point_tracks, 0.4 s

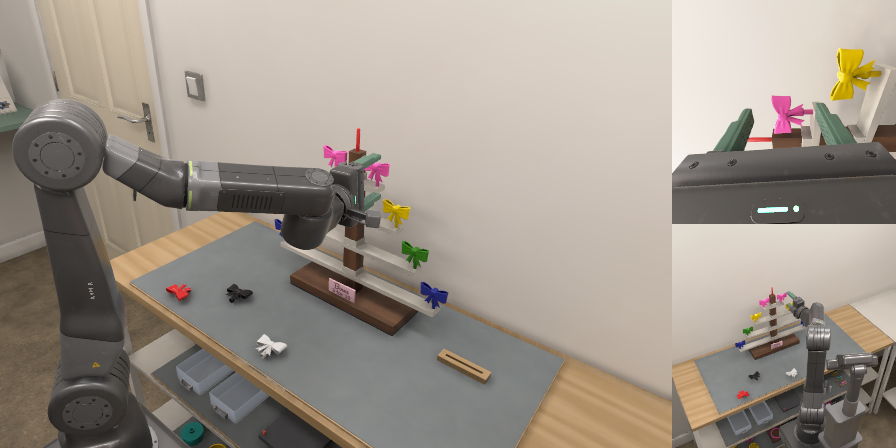R 77 -94 1006, 58 -40 71, 4 88 47, 75. Base. Camera 773, 2 -88 -48
0: (339.3, 198.7, 0.921)
1: (372.8, 154.7, 0.984)
2: (373.1, 198.0, 1.028)
base: (0.000, 0.000, 0.000)

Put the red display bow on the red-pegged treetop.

0: (316.8, 227.7, 0.949)
1: (324.9, 171.7, 1.009)
2: (342.1, 208.1, 1.061)
